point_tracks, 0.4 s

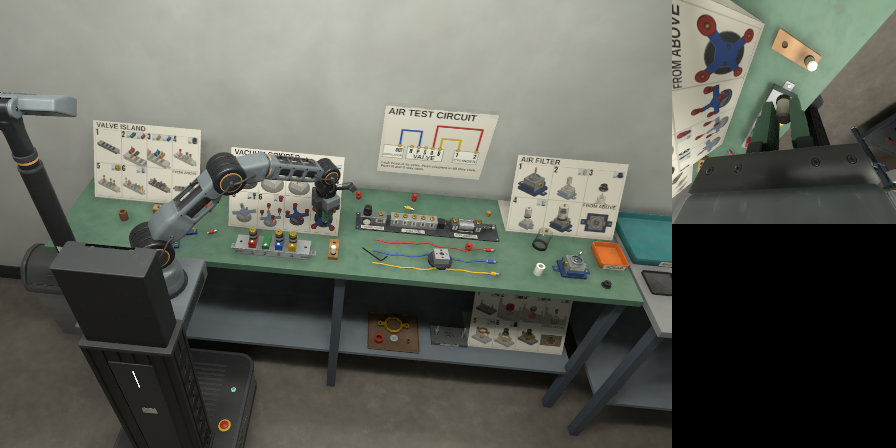R -38 -31 1728, -5 73 68, 58 58 -58, 17. Base. Camera 1323, 5 -73 -68
0: (325.2, 187.5, 1.646)
1: (321.1, 211.2, 1.738)
2: (327.0, 217.2, 1.717)
base: (0.000, 0.000, 0.000)

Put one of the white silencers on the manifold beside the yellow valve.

0: (308.4, 193.6, 1.633)
1: (303.9, 218.8, 1.719)
2: (311.4, 221.6, 1.711)
